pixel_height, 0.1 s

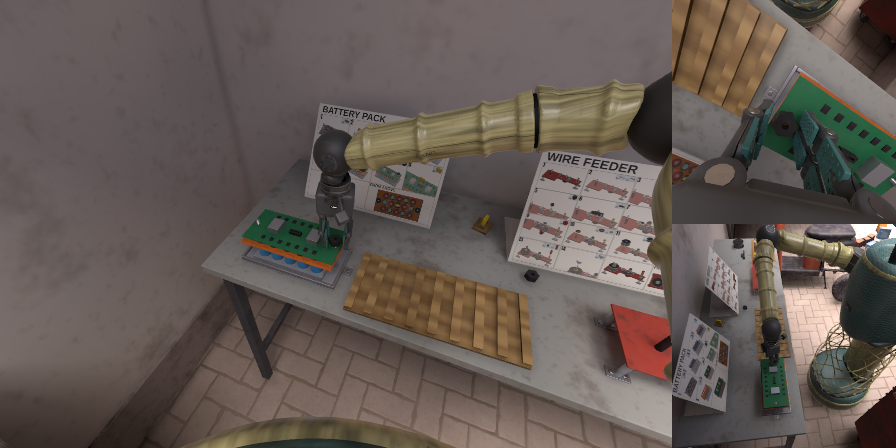R 0 548 538, 0 100 0, -99 0 11, 37. Base. Camera 667, 0 69 73, 100 0 0

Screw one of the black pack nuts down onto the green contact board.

R335236118499451500500 B500500500
